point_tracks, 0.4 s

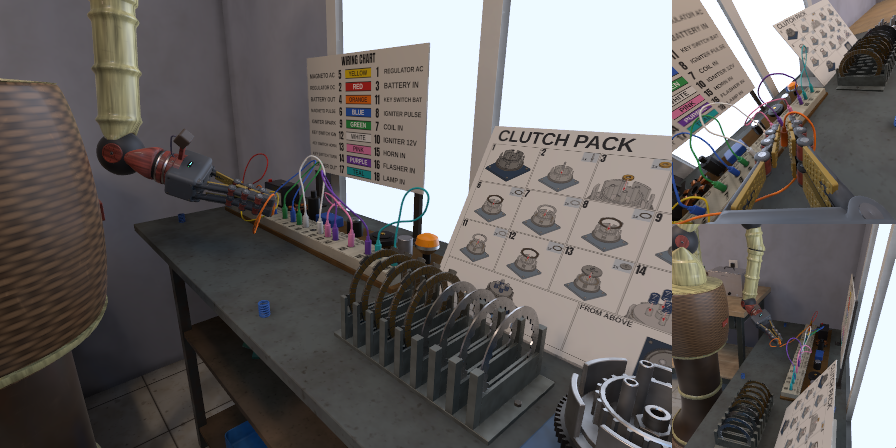R -138 -45 797, 94 31 12, -12 64 -76, 11. Camera 330, -3 -95 -31
0: (203.6, 179.5, 0.783)
1: (266.1, 194.9, 0.809)
2: (262.1, 204.4, 0.785)

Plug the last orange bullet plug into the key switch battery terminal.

0: (228.5, 193.9, 0.799)
1: (285.4, 196.1, 0.861)
2: (288.4, 198.7, 0.844)
